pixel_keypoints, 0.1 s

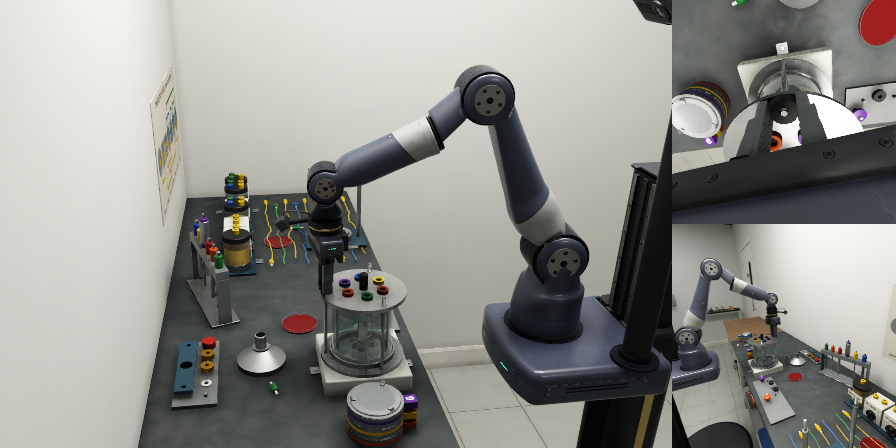R -23 124 1351, -1 92 39, -26 -38 89, 27. Base. Camera 1713, 0 -92 -39

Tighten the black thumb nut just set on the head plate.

R488509500491595502486580498 B500500500
